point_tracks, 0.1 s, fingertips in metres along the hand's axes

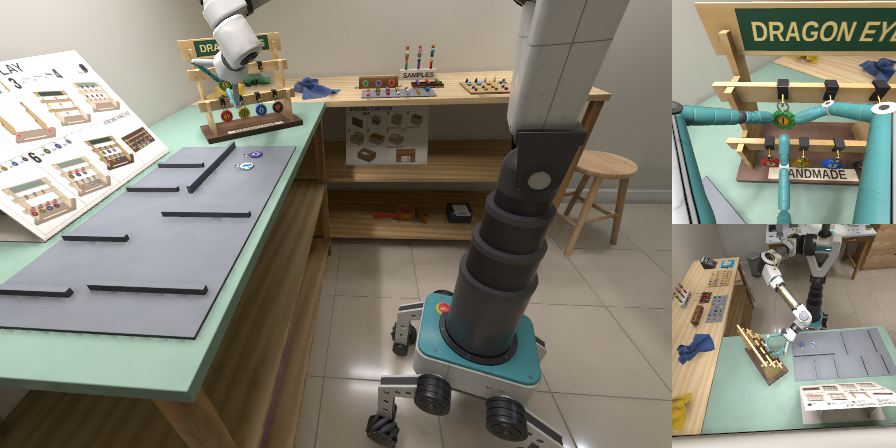R -336 -417 932, -43 -8 90, 88 20 44, 30, tips 0 -21 166, 18 11 166, -19 11 166. Base. Camera 1143, -5 -82 -58
0: (228.6, 70.6, 0.824)
1: (215.1, 81.6, 0.921)
2: (232.2, 88.2, 0.943)
3 thumb: (0.000, -0.021, 0.166)
4 index: (0.018, 0.011, 0.166)
5 middle: (-0.019, 0.011, 0.166)
base: (0.000, 0.000, 0.000)

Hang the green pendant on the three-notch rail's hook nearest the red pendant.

0: (228.5, 70.2, 0.824)
1: (213.6, 80.8, 0.919)
2: (233.4, 88.3, 0.945)
3 thumb: (0.000, -0.026, 0.166)
4 index: (0.022, 0.013, 0.166)
5 middle: (-0.022, 0.013, 0.167)
